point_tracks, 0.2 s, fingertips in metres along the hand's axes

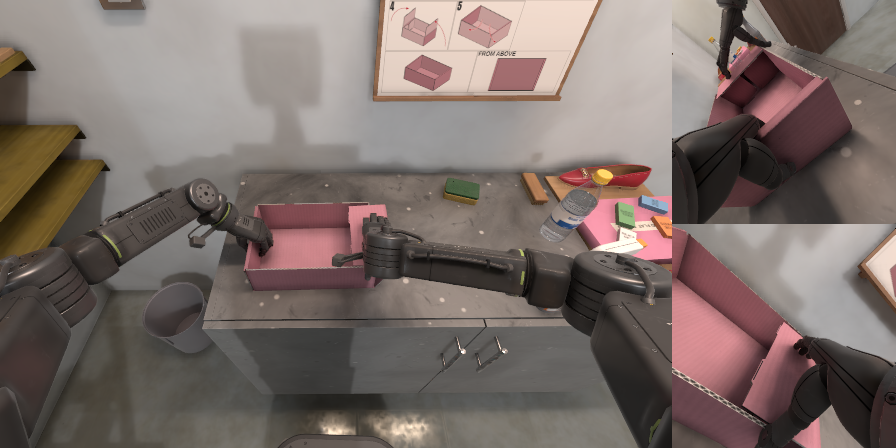R 72 60 703, 0 53 85, 5 -85 53, 81, tips 14 -30 90, 17 110 90, 3 110 91, -11 111 87, -26 105 70. L -195 68 759, -5 62 78, -100 0 -7, 4, tips 13 -32 103, 18 -48 104, 3 -50 103, -10 -51 100, -23 -50 92. Base. Head 2 51. Camera 1468, 0 -63 -78
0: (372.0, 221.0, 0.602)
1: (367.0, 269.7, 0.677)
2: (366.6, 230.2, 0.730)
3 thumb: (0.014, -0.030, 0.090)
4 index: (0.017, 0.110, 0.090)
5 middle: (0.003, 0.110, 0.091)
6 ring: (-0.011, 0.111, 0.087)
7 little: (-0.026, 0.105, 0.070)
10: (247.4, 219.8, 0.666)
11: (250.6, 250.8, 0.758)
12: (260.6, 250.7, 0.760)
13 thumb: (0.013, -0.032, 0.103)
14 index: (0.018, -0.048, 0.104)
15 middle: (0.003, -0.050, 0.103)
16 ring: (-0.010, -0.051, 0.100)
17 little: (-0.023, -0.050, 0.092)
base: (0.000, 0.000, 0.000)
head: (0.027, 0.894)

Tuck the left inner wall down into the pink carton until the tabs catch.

0: (372.2, 223.9, 0.616)
1: (367.4, 272.6, 0.688)
2: (366.9, 234.1, 0.744)
3 thumb: (0.015, -0.022, 0.095)
5 middle: (0.004, 0.097, 0.098)
10: (249.0, 219.9, 0.669)
11: (252.9, 250.9, 0.762)
12: (261.1, 250.9, 0.763)
13 thumb: (0.018, -0.062, 0.085)
14 index: (0.017, -0.031, 0.095)
15 middle: (0.004, -0.045, 0.101)
16 ring: (-0.010, -0.050, 0.100)
17 little: (-0.023, -0.048, 0.091)
base: (0.000, 0.000, -0.001)
head: (0.028, 0.893)
